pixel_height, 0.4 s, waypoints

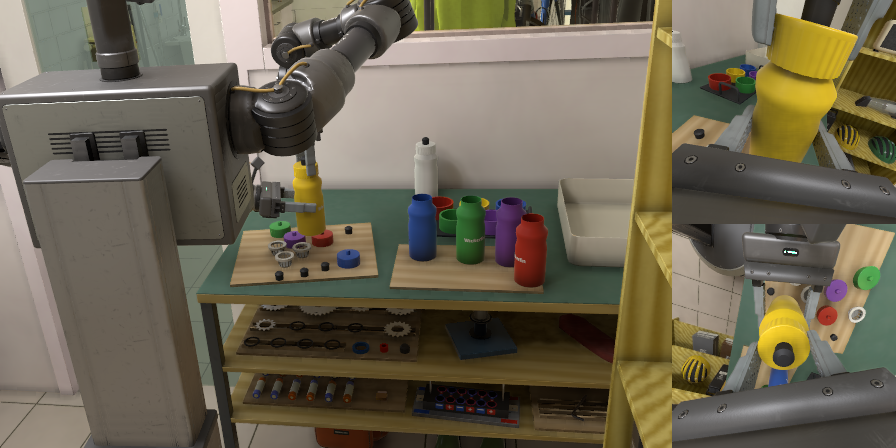R -108 553 1555, 1 100 0, -39 0 92, 57. L -106 644 1555, 98 18 9, 9 1 -100, 68. Base. Camera 830, -3 41 91, 100 7 0

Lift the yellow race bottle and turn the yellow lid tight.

R305165277499594501490 L309201186499500501493 B500500499
